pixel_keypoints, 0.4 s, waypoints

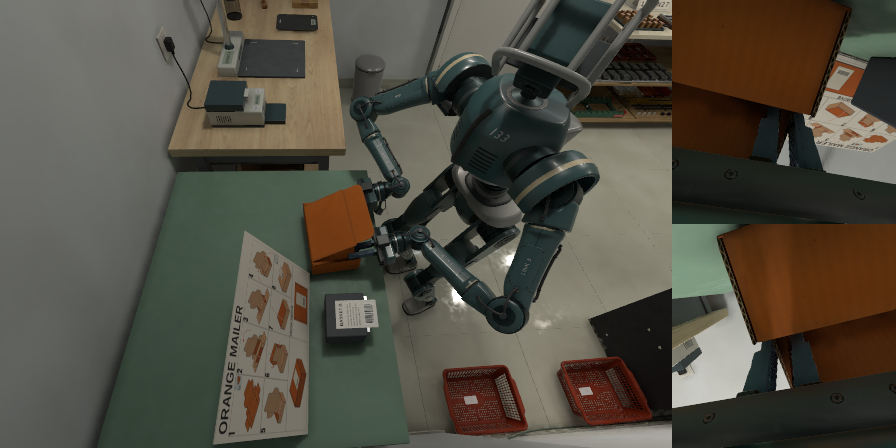R 10 -81 1021, -98 20 0, 16 81 -56, 15. L 47 86 913, -98 21 -2, 19 85 -49, 12. Base. Camera 901, 5 -54 -84

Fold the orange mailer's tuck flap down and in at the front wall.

R537452500501454504503472496 L553528502517553497512530508 B500500500
